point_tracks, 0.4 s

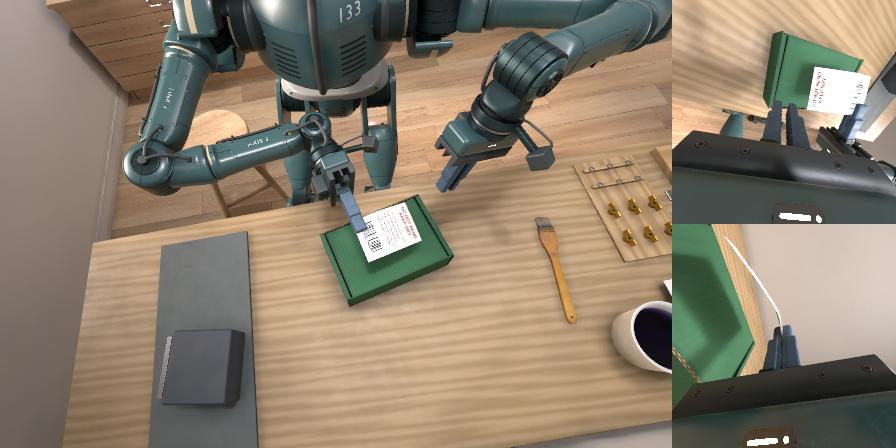R 40 4 569, 38 86 -33, -1 -35 -94, 0. L 191 -70 563, -20 57 80, -90 22 -38, 8. Base. Camera 680, -9 -39 -91
0: (331.8, 168.8, 0.609)
1: (357.8, 227.0, 0.579)
2: (358.4, 223.0, 0.560)
10: (486.3, 125.6, 0.467)
11: (440.4, 183.4, 0.558)
12: (453.0, 180.5, 0.569)
base: (0.000, 0.000, 0.000)

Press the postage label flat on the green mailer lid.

0: (334.0, 179.1, 0.643)
1: (358.1, 234.2, 0.609)
2: (358.6, 230.2, 0.590)
10: (461.2, 160.6, 0.484)
11: (418.4, 208.4, 0.578)
12: (431.5, 205.2, 0.588)
